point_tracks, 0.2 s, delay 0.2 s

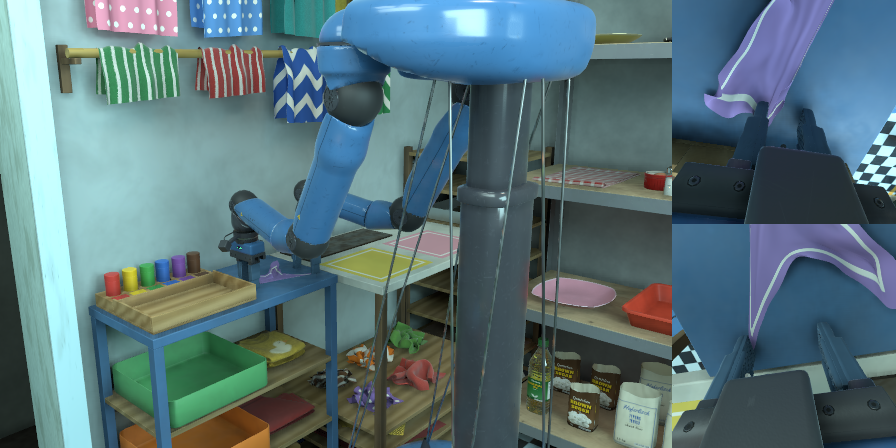R -89 126 1890, -2 98 21, -73 -16 66, 66. L -238 162 1752, 3 96 27, 73 16 -66, 32. Base. Camera 1323, -1 -97 -24
0: (305.3, 226.1, 1.864)
1: (315.3, 268.6, 1.861)
2: (295.0, 262.6, 1.918)
10: (245.6, 240.2, 1.720)
11: (254.7, 284.0, 1.735)
12: (242.6, 279.8, 1.769)
base: (0.000, 0.000, 0.000)

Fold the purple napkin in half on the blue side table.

0: (306.4, 226.6, 1.864)
1: (316.7, 269.1, 1.860)
2: (295.8, 263.1, 1.919)
10: (246.9, 241.4, 1.717)
11: (258.0, 286.1, 1.725)
12: (242.0, 280.6, 1.771)
